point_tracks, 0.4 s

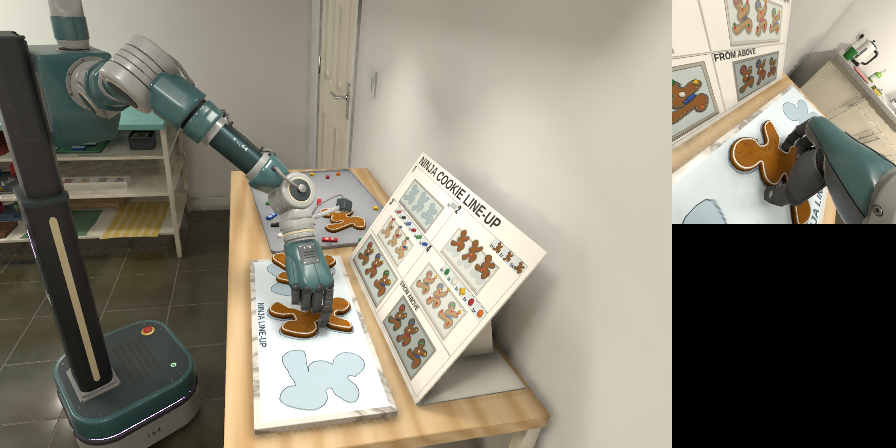R -37 163 815, -5 89 46, 40 44 -81, 44, tips 15 2 124, 15 76 125, 6 45 63, -10 43 57, -22 41 52. Base. Camera 554, 5 -88 -46
0: (317.5, 255.6, 0.760)
1: (309.2, 300.4, 0.841)
2: (321.5, 320.9, 0.790)
3: (0.015, 0.002, 0.124)
4: (0.015, 0.076, 0.125)
5: (0.006, 0.045, 0.063)
6: (-0.010, 0.043, 0.057)
7: (-0.022, 0.041, 0.052)
base: (0.000, 0.000, 0.000)

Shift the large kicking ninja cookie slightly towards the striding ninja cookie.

0: (317.7, 254.1, 0.759)
1: (308.3, 297.0, 0.846)
2: (323.2, 321.7, 0.784)
3: (0.015, -0.003, 0.124)
4: (0.015, 0.091, 0.125)
5: (0.006, 0.045, 0.070)
6: (-0.010, 0.040, 0.061)
7: (-0.022, 0.040, 0.055)
